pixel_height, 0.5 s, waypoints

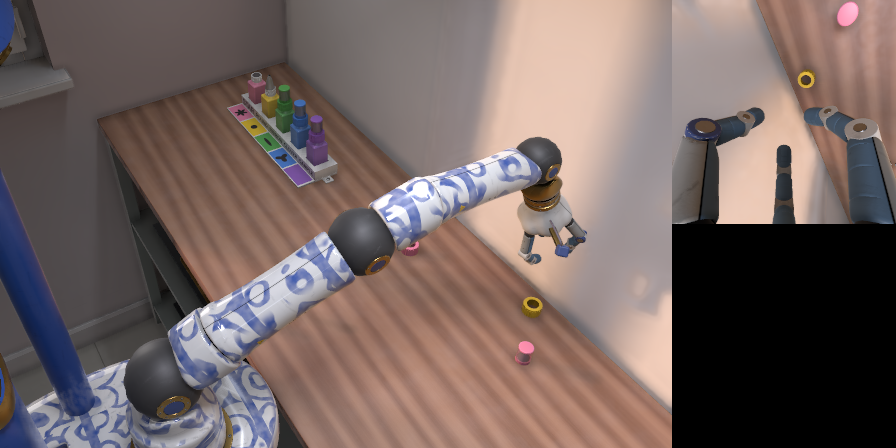R 399 905 908, 32 93 19, -89 22 40, 49, tips 0 -32 147, 28 16 146, -28 16 147. Base. Camera 1110, 0 69 73, 100 -1 0

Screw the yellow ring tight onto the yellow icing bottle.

R534296044500500500499t500501500i499500500m501500500 B500500500
